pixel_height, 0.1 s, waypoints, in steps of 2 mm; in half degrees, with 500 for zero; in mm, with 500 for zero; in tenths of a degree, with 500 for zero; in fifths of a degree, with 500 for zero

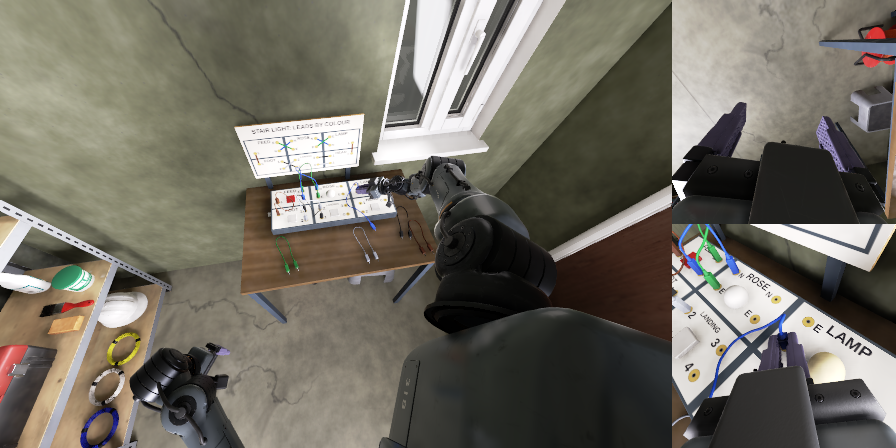R 113 805 713, -71 58 41, 50 0 87, 12. L -332 719 -8, 0 100 0, 36 0 93, 94. Base. Head -69 57. Camera 1669, 0 84 54, 100 0 0

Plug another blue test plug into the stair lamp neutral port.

R359189431500500500506 L211371476 B500500500 E504501
